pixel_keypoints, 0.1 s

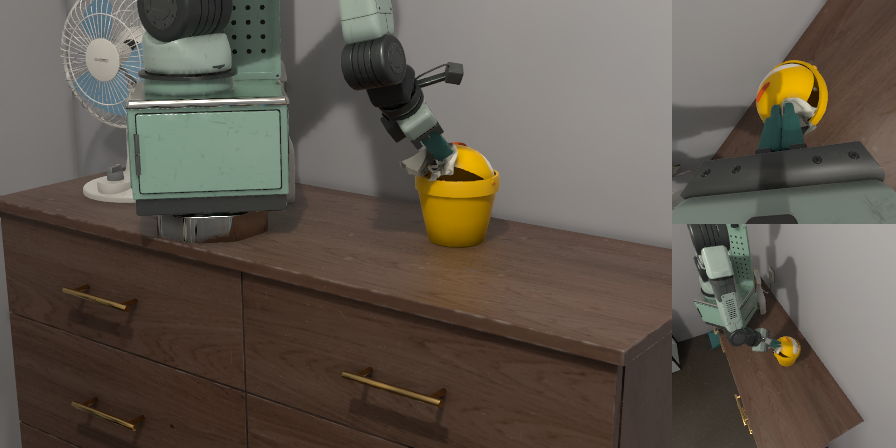R 163 -118 1742, 49 50 71, 31 66 -68, 5. Camera 511, -1 -96 -27

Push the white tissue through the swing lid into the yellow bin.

R564334498599380499606391502
